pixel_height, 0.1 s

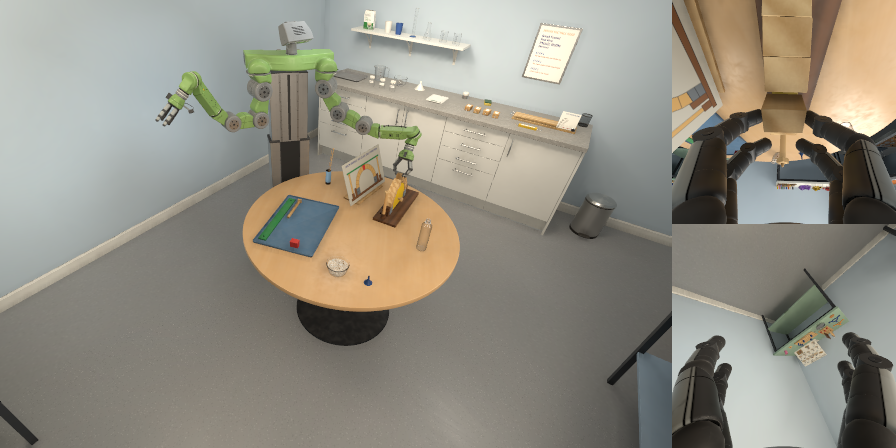R -832 767 1791, -56 71 -43, 25 -34 -90, 126, tips 18 -74 147, 18 74 147, -18 74 147, -18 -74 147. L 459 1103 1971, -24 87 -44, 88 0 -48, 41, tips 18 28 147, 18 -29 147, -18 -22 145, -18 22 146. Base. Camera 1332, 3 61 79, 100 -6 0

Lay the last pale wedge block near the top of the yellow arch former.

R163120565t500500500i500500500m500500500r500500500 L400174218499500500485t500492498i500512497m500505498r500496499 B500500500
